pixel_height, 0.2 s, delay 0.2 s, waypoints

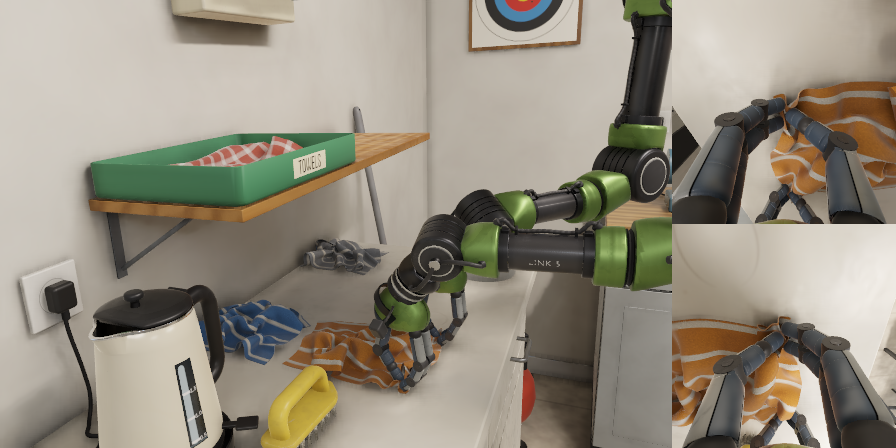R 166 463 908, -1 100 1, 89 2 -46, 0, tips 0 -9 146, 12 6 147, -12 6 147. L 84 464 769, 2 100 -2, -78 2 63, 0, tips 0 11 145, 12 -7 147, -12 -6 147. Base. Camera 482, -1 26 96, 100 5 0

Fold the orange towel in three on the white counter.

R440334015499499498500t500526484i500479488m500479488 L404377015501501500499t500494498i500509499m500509498 B500500500
